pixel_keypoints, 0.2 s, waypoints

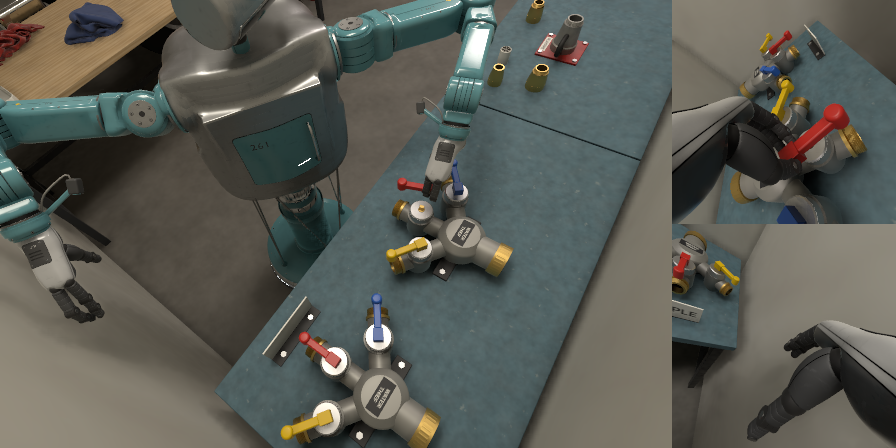R -452 114 663, 12 49 86, 33 80 -50, 96, tips 15 -12 123, 21 106 124, 4 106 125. L 234 -85 851, 13 49 86, 35 -84 42, 16, tips 15 -31 124, 24 -62 125, 6 -62 125. Base. Camera 878, -12 -49 -86

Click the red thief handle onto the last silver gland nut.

R207551500t500500500 L590415510586456504584466512t503476491i498511497m499511495 B500500500
